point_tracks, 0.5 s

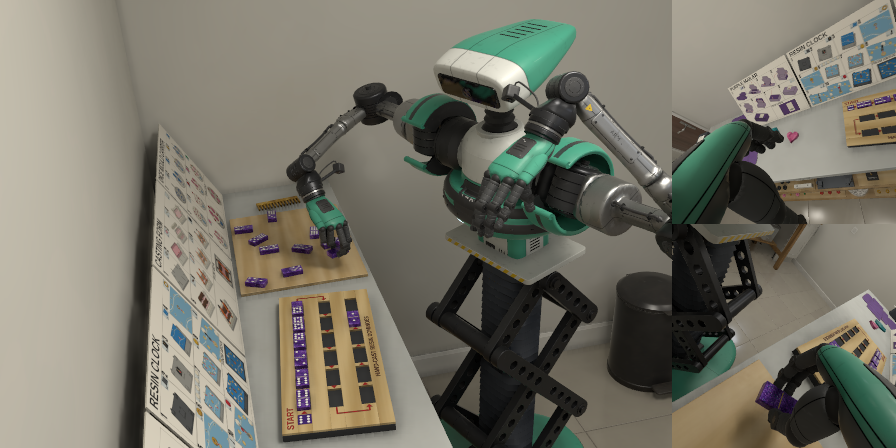R 4 62 1888, 10 89 43, 57 31 -76, 20, tips 15 30 124, 24 65 125, 7 65 125, -10 40 58, -21 41 52. L 275 -14 1225, 4 89 45, 83 -28 48, 96, tips 15 12 123, 21 -106 124, 4 -106 125, -13 -107 122, -28 -104 102. Base. Camera 992, -7 -88 -46
0: (331.4, 204.4, 1.836)
1: (331.9, 244.9, 1.904)
2: (341.0, 250.3, 1.873)
3: (0.015, 0.030, 0.124)
4: (0.024, 0.065, 0.125)
5: (0.007, 0.065, 0.125)
6: (-0.010, 0.040, 0.058)
7: (-0.021, 0.041, 0.052)
10: (507.9, 145.5, 1.171)
11: (528.5, 204.8, 1.253)
12: (477.0, 224.5, 1.197)
13: (0.015, 0.012, 0.123)
14: (0.021, -0.106, 0.124)
15: (0.004, -0.106, 0.125)
16: (-0.013, -0.107, 0.122)
17: (-0.028, -0.104, 0.102)
base: (0.000, 0.000, 0.000)

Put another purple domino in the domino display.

0: (320.4, 229.5, 1.723)
1: (321.7, 275.4, 1.775)
2: (332.0, 275.7, 1.767)
3: (0.017, 0.048, 0.118)
4: (0.022, 0.056, 0.122)
5: (0.006, 0.056, 0.121)
6: (-0.010, 0.042, 0.056)
10: (507.9, 145.8, 1.170)
11: (528.5, 205.1, 1.252)
12: (477.0, 224.8, 1.197)
